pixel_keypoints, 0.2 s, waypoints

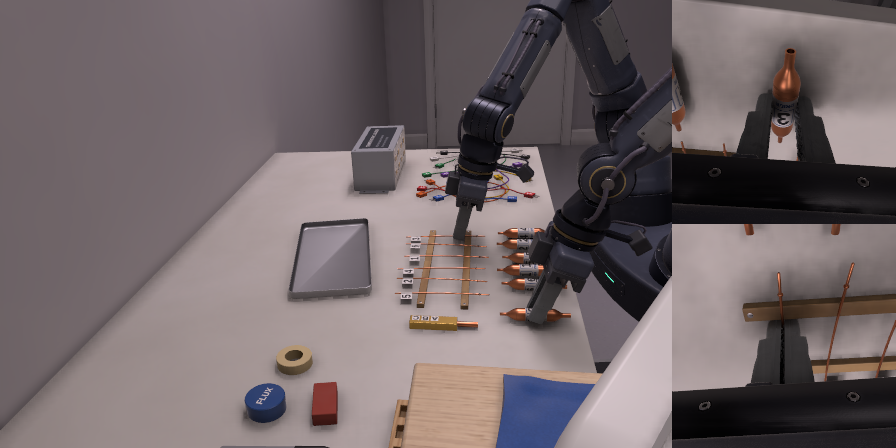R 236 16 1157, -13 89 44, -19 42 -89, 1. L 295 125 889, -25 86 45, -19 41 -89, 18. Camera 517, -9 -91 -40

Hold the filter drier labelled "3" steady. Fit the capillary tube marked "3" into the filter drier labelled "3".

R636423499622507497622512501 L733520499700629507698618490
